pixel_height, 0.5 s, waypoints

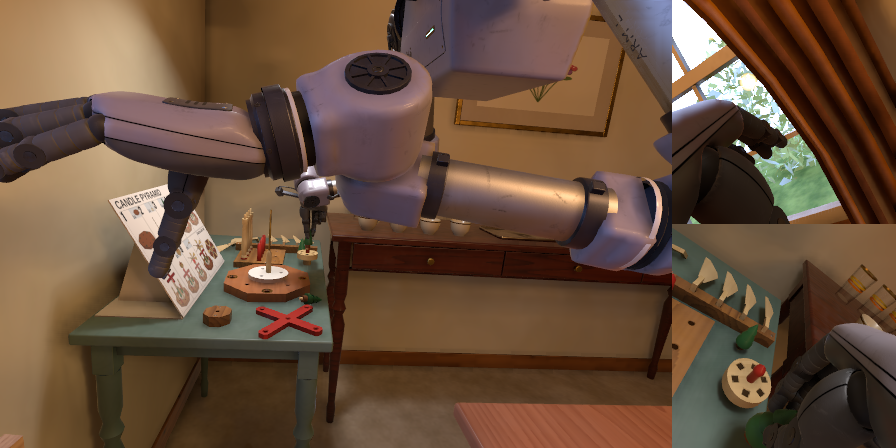R -68 271 1147, 4 100 7, 16 -8 98, 9, tips 15 35 125, 21 59 125, 5 59 126, -12 43 56, -28 40 51. L -174 65 260, -61 79 -2, 76 59 29, 96, tips 15 12 123, 26 -105 124, 5 -106 125, -16 -106 122, -40 -102 103. Base. Camera 406, 2 20 98, 100 -7 0

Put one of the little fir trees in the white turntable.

R286245119500469498491t501514496i500496499m500491496r500499500l500500500 L087220342500500500500 B500500500
